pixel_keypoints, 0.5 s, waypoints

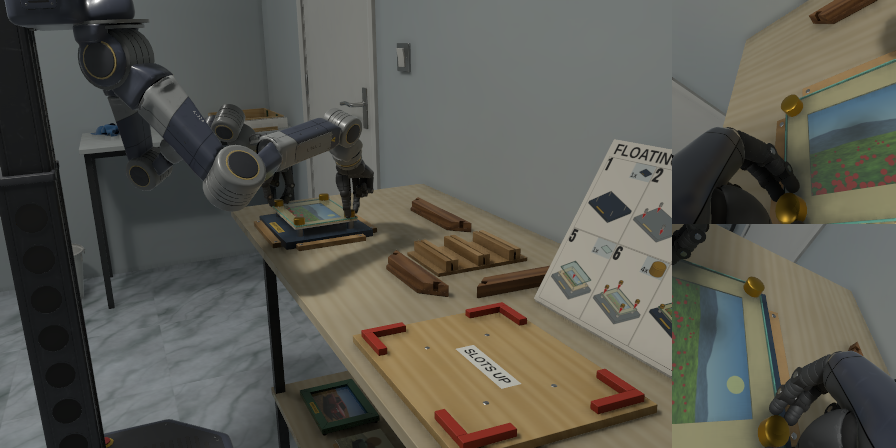R 32 -34 1516, 5 96 28, 22 -28 93, 26, tips 15 27 124, 24 68 126, 6 67 125, -10 40 66, -22 39 59. L -146 -61 1642, 6 96 28, -73 23 -64, 23, tips 15 -28 124, 24 -65 125, 6 -67 125, -10 -42 56, -22 -41 51. Base. Camera 463, -5 -96 -28

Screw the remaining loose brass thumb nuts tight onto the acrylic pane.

R510402500511481504515475497t500505500i500494500m500495500r500500499l500500501 L437392500436465502447461498t500501500i499504500m500505500r501502510l501502508 B500500500
